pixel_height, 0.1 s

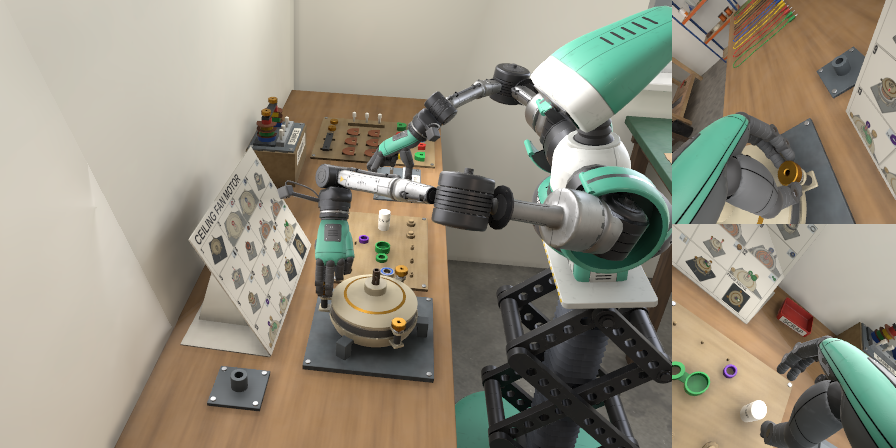R 162 775 1489, 0 100 -1, -100 0 9, 56, tips 15 11 124, 24 82 125, 7 82 126, -10 40 66, -21 39 60. L 2 821 1105, -1 100 0, 0 0 100, 24, tips 16 -27 125, 24 -66 125, 6 -65 125, -10 -43 56, -22 -42 51. Base. Camera 926, 2 52 85, 100 -3 0

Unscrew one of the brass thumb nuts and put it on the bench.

R390180150500500500501t500500500i500500500r500500499l500500500 L324284105499557499505t499503500i500496500m500496500r500500500l500500500 B500500500
